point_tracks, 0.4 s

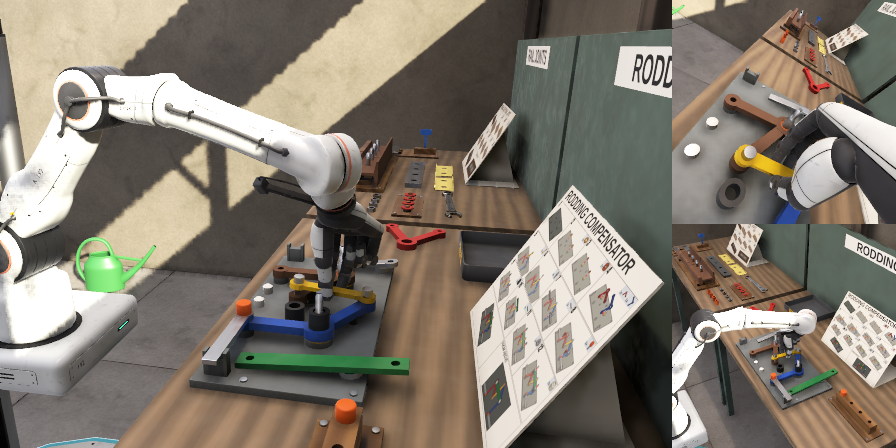R -8 114 1020, -8 94 32, 34 -28 90, 16, tips 21 47 176, 33 82 178, 9 86 178, -14 57 85, -30 58 77. Base. Camera 1341, 2 -95 -31
0: (335.7, 223.2, 0.981)
1: (327.0, 288.5, 1.003)
2: (333.8, 281.0, 1.036)
3: (0.021, 0.047, 0.176)
4: (0.033, 0.082, 0.178)
5: (0.009, 0.086, 0.178)
6: (-0.014, 0.057, 0.085)
7: (-0.030, 0.058, 0.077)
base: (0.000, 0.000, 0.000)

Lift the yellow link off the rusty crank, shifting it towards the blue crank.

0: (338.7, 220.5, 0.970)
1: (329.3, 285.1, 0.997)
2: (331.6, 280.6, 1.017)
3: (0.024, 0.076, 0.166)
4: (0.031, 0.068, 0.173)
5: (0.008, 0.071, 0.172)
6: (-0.015, 0.059, 0.080)
7: (-0.030, 0.059, 0.073)
